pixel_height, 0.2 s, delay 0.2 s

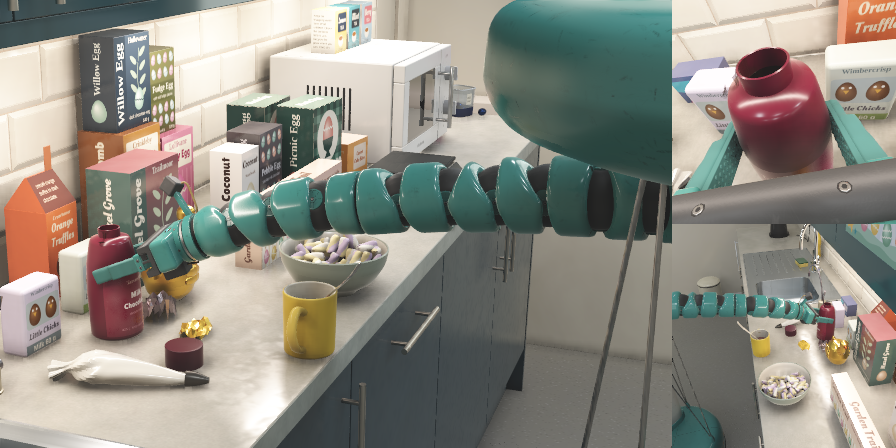R -326 533 1543, -91 39 18, 18 -2 98, 72. Camera 642, 1 29 96, 100 -2 0

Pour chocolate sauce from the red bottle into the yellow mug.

R112266108500500499495
